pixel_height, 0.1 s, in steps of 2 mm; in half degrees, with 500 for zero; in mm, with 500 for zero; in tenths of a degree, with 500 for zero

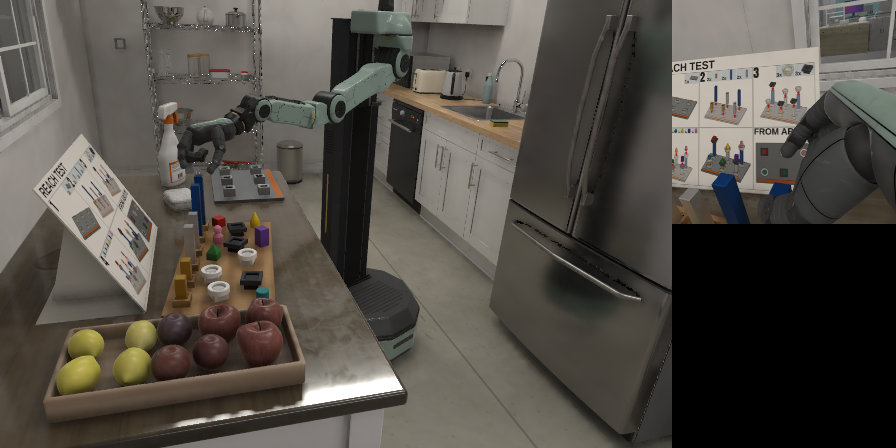R -341 362 1219, -3 68 -73, -97 -20 -14, 29, tips 20 23 148, 19 90 150, 8 52 90, -13 48 79. Base. Camera 1462, 2 39 92, 100 -4 0

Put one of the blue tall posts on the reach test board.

R197165548500500500501t500500500i500500500m499500500r501500500 B500500500
